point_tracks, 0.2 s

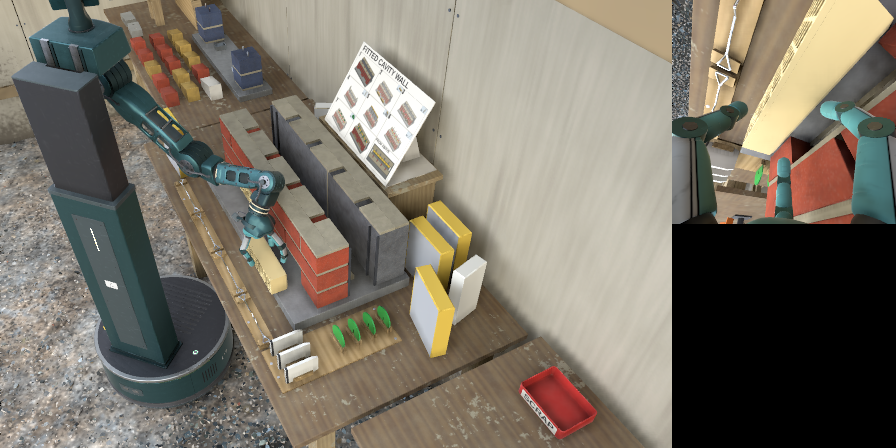R -205 92 1890, 19 79 58, 88 -40 26, 96, tips 0 -56 153, 49 28 152, -49 28 153. Base. Camera 2245, 0 -73 -68
0: (257.3, 221.8, 1.820)
1: (250.3, 261.0, 1.875)
2: (284.8, 245.4, 1.905)
3: (0.000, -0.056, 0.153)
4: (0.049, 0.028, 0.152)
5: (-0.049, 0.028, 0.153)
base: (0.000, 0.000, 0.000)

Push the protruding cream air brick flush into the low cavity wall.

0: (250.7, 222.9, 1.811)
1: (245.8, 261.4, 1.872)
2: (279.9, 244.3, 1.897)
4: (0.048, 0.028, 0.152)
5: (-0.048, 0.028, 0.153)
